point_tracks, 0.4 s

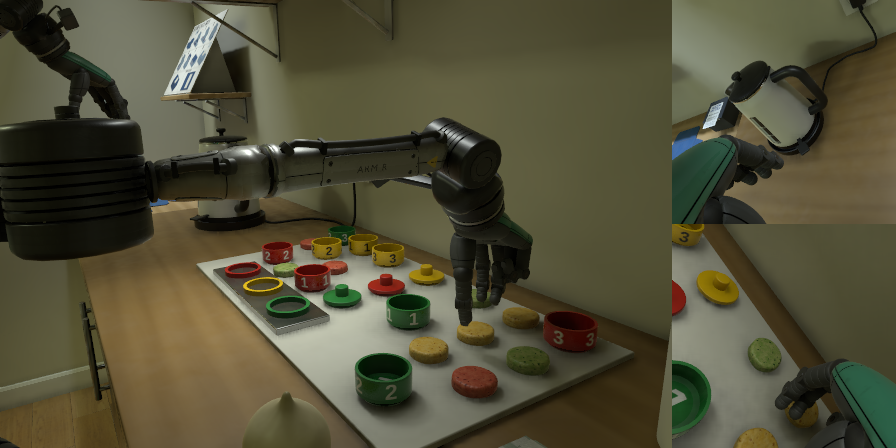R 174 97 623, 4 97 23, 59 -21 78, 60, tips 15 9 124, 24 85 126, 6 85 125, -10 40 66, -21 39 60. L -443 -185 949, 4 97 24, -51 22 -83, 96, tips 15 12 123, 21 -106 124, 4 -106 125, -13 -107 122, -28 -104 102. Base. Camera 305, -4 -97 -24
0: (479.6, 206.1, 0.595)
1: (464.0, 313.1, 0.591)
2: (488.2, 291.5, 0.654)
3: (0.015, 0.009, 0.124)
4: (0.024, 0.085, 0.126)
5: (0.006, 0.085, 0.125)
6: (-0.010, 0.040, 0.066)
7: (-0.021, 0.039, 0.060)
10: (88.5, 56.9, 0.920)
11: (69.0, 126.1, 0.901)
12: (124.8, 122.2, 0.997)
13: (0.015, 0.012, 0.123)
14: (0.021, -0.106, 0.124)
15: (0.004, -0.106, 0.125)
16: (-0.013, -0.107, 0.122)
17: (-0.028, -0.104, 0.102)
base: (0.000, 0.000, 0.000)

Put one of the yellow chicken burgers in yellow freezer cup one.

0: (479.1, 235.9, 0.602)
1: (463.6, 341.8, 0.598)
2: (487.6, 317.7, 0.661)
7: (-0.021, 0.039, 0.059)
10: (88.5, 56.9, 0.920)
11: (69.0, 126.1, 0.901)
12: (124.9, 122.2, 0.997)
